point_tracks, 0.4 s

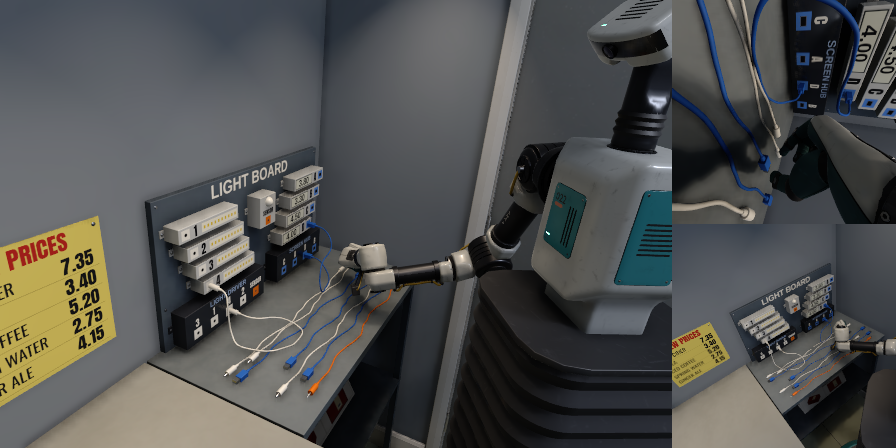R 70 145 1417, 33 36 87, -86 -27 44, 13, tips 15 27 124, 16 67 125, 6 43 74, -10 40 66, -21 39 60. Base. Camera 701, 6 -92 -38
0: (345.1, 256.8, 1.312)
1: (361.0, 269.4, 1.409)
2: (352.1, 266.2, 1.424)
3: (0.015, 0.027, 0.124)
4: (0.016, 0.067, 0.125)
5: (0.006, 0.043, 0.074)
6: (-0.010, 0.040, 0.066)
7: (-0.021, 0.039, 0.060)
base: (0.000, 0.000, 0.000)

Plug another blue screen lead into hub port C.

0: (345.8, 262.6, 1.330)
1: (361.0, 274.6, 1.429)
2: (352.2, 271.3, 1.443)
5: (0.006, 0.043, 0.075)
6: (-0.011, 0.040, 0.066)
base: (0.000, 0.000, 0.001)
